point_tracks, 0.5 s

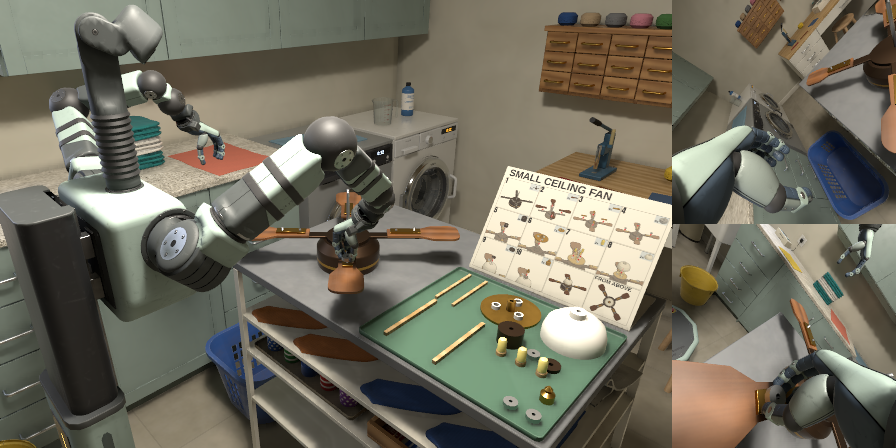R 24 78 1242, 2 91 41, -68 -29 68, 20, tips 12 20 104, 18 52 105, 4 53 106, -10 46 102. L -356 -188 1445, 2 91 42, -60 34 -72, 48, tips 13 -9 104, 17 -70 106, 4 -70 105, -10 -71 103. Base. Camera 712, -1 -91 -42
0: (344.0, 209.9, 1.193)
1: (350.3, 257.5, 1.229)
2: (339.1, 252.0, 1.256)
3: (0.012, 0.020, 0.104)
4: (0.018, 0.052, 0.105)
5: (0.004, 0.053, 0.106)
6: (-0.010, 0.046, 0.102)
10: (205.5, 115.7, 1.395)
11: (201.3, 160.5, 1.420)
12: (219.8, 154.5, 1.470)
13: (0.013, -0.009, 0.104)
14: (0.017, -0.070, 0.106)
15: (0.004, -0.070, 0.105)
16: (-0.010, -0.071, 0.103)
base: (0.000, 0.000, 0.000)

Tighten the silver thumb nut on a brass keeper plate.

0: (345.0, 210.1, 1.193)
1: (343.9, 257.1, 1.233)
2: (346.3, 252.6, 1.254)
3: (0.014, 0.027, 0.103)
4: (0.017, 0.046, 0.104)
5: (0.004, 0.048, 0.104)
10: (205.7, 115.8, 1.395)
11: (201.5, 160.5, 1.421)
12: (220.0, 154.6, 1.470)
14: (0.018, -0.070, 0.105)
15: (0.003, -0.070, 0.106)
